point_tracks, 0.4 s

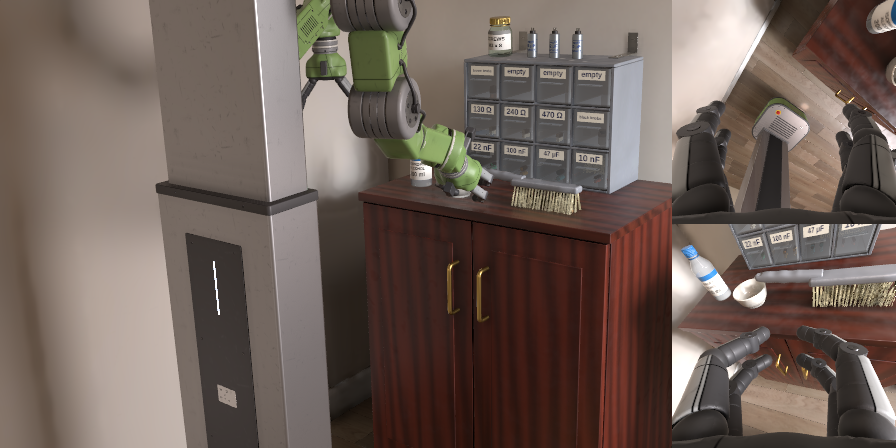R 283 -80 1863, 33 25 91, 88 27 -39, 29, tips 18 -23 146, 18 22 146, -18 22 146, -18 -23 146. L -17 -247 2021, 5 96 29, 99 -2 -11, 126, tips 18 74 147, 18 -74 147, -18 -74 147, -18 74 147. Camera 1349, -5 -96 -29
0: (455.6, 168.5, 1.754)
1: (456.4, 182.7, 1.873)
2: (477.9, 188.6, 1.854)
3: (0.018, -0.023, 0.146)
4: (0.018, 0.022, 0.146)
5: (-0.018, 0.022, 0.146)
6: (-0.018, -0.023, 0.146)
10: (324.9, 64.3, 1.986)
11: (359.2, 115.4, 2.012)
12: (296.7, 117.6, 2.029)
13: (0.018, 0.074, 0.147)
14: (0.018, -0.074, 0.147)
15: (-0.018, -0.074, 0.147)
16: (-0.018, 0.074, 0.147)

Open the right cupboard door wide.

0: (455.1, 175.3, 1.750)
1: (457.5, 199.1, 1.862)
2: (480.1, 200.9, 1.841)
4: (0.018, 0.023, 0.147)
5: (-0.018, 0.023, 0.147)
6: (-0.018, -0.023, 0.147)
10: (324.9, 64.3, 1.986)
11: (359.2, 115.4, 2.012)
12: (296.6, 117.5, 2.029)
